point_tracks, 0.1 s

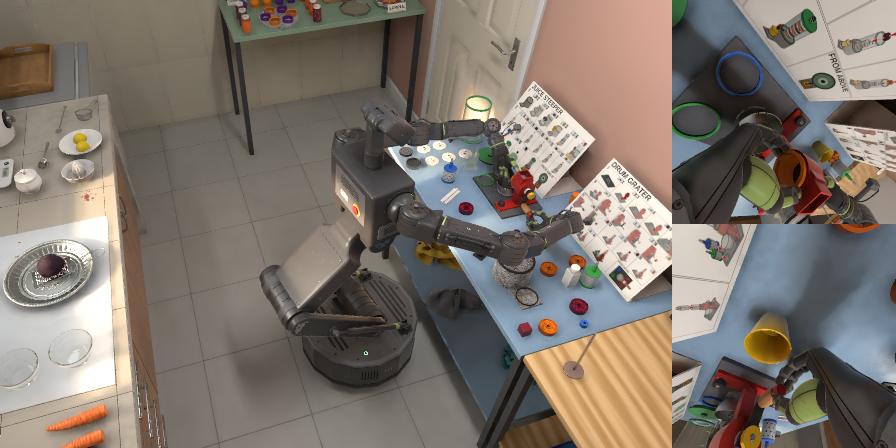R 734 -31 2120, -30 -57 76, -14 82 56, 11, tips 16 37 123, 23 63 125, 6 62 125, -10 43 56, -22 42 51. L 699 -181 2193, 29 71 -64, -16 -63 -76, 50, tips 16 -15 124, 24 -79 126, 7 -80 125, -10 -43 56, -22 -42 51. Base. Camera 1569, 0 -69 -72
0: (550.6, 233.5, 2.029)
1: (532.9, 211.2, 2.112)
2: (530.2, 218.1, 2.129)
3: (0.016, 0.037, 0.123)
4: (0.023, 0.063, 0.125)
5: (0.006, 0.062, 0.125)
6: (-0.010, 0.043, 0.056)
7: (-0.022, 0.042, 0.051)
10: (501.0, 156.5, 2.270)
11: (516.7, 169.8, 2.166)
12: (515.2, 182.3, 2.219)
13: (0.016, -0.015, 0.124)
14: (0.024, -0.079, 0.126)
15: (0.007, -0.080, 0.125)
16: (-0.010, -0.043, 0.056)
17: (-0.022, -0.042, 0.051)
base: (0.000, 0.000, 0.000)

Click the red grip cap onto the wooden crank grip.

0: (550.6, 233.3, 2.029)
1: (532.3, 212.3, 2.115)
2: (530.6, 216.7, 2.126)
3: (0.016, 0.047, 0.120)
4: (0.023, 0.059, 0.124)
5: (0.006, 0.057, 0.123)
6: (-0.010, 0.043, 0.055)
7: (-0.021, 0.042, 0.051)
10: (501.0, 156.4, 2.270)
11: (516.6, 171.1, 2.172)
12: (515.4, 180.9, 2.213)
13: (0.018, -0.052, 0.114)
14: (0.022, -0.060, 0.122)
15: (0.006, -0.061, 0.119)
17: (-0.021, -0.042, 0.051)
